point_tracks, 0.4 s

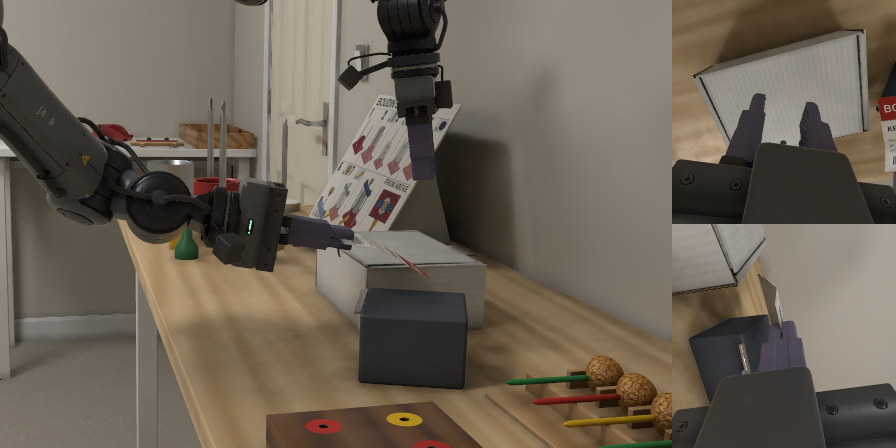R 6 15 1055, 97 16 19, 19 -97 -15, 0. L 118 -74 1237, 11 98 15, -15 16 -97, 35. Base. Camera 1186, 3 -98 -17
0: (236.4, 219.9, 1.032)
1: (338.5, 245.0, 1.057)
2: (341.9, 227.8, 1.053)
10: (414.5, 78.0, 1.219)
11: (421.8, 170.2, 1.210)
12: (424.2, 165.9, 1.264)
base: (0.000, 0.000, 0.000)

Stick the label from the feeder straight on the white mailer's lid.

0: (258.1, 210.1, 1.108)
1: (351.5, 227.7, 1.144)
2: (353.9, 210.3, 1.141)
10: (414.6, 77.9, 1.220)
11: (421.8, 170.1, 1.211)
12: (424.2, 165.7, 1.265)
